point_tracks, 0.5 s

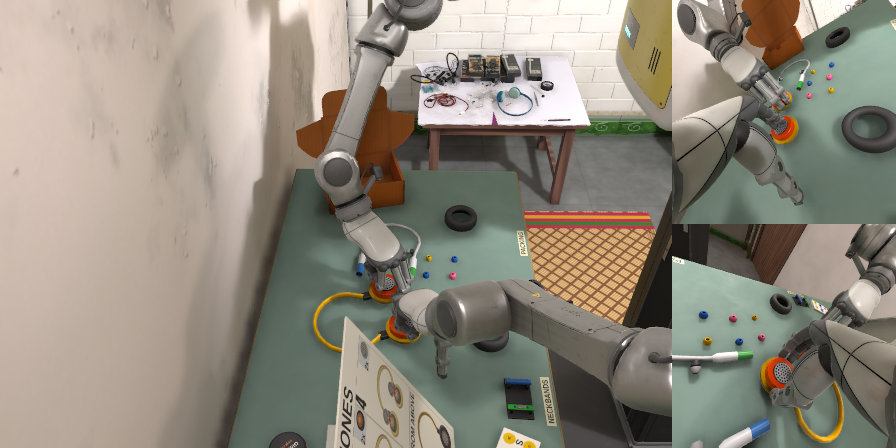R 92 107 1163, 6 75 66, 61 50 -61, 50, tips 13 19 134, 25 86 135, 7 86 135, -11 43 70. L 147 195 1044, 3 72 69, 47 60 -65, 104, tips 9 10 133, 26 -112 135, 7 -113 135, -11 -44 71. Camera 887, -6 -74 -67
0: (384.4, 233.4, 1.084)
1: (372.4, 270.8, 1.185)
2: (397.6, 292.0, 1.142)
3: (0.013, 0.019, 0.134)
4: (0.025, 0.086, 0.135)
5: (0.007, 0.086, 0.135)
6: (-0.011, 0.043, 0.070)
10: (428.6, 293.7, 0.961)
11: (445.6, 368.3, 1.004)
12: (403.4, 314.6, 1.084)
13: (0.009, 0.010, 0.133)
14: (0.026, -0.112, 0.135)
15: (0.007, -0.113, 0.135)
16: (-0.011, -0.044, 0.071)

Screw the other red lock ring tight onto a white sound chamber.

0: (384.1, 233.8, 1.084)
1: (373.4, 276.2, 1.175)
2: (396.2, 287.2, 1.151)
3: (0.017, 0.052, 0.125)
4: (0.024, 0.067, 0.132)
5: (0.007, 0.067, 0.131)
6: (-0.011, 0.043, 0.065)
10: (427.8, 296.3, 0.968)
11: (447.0, 371.1, 1.006)
12: (404.9, 319.5, 1.089)
14: (0.025, -0.112, 0.135)
15: (0.008, -0.107, 0.137)
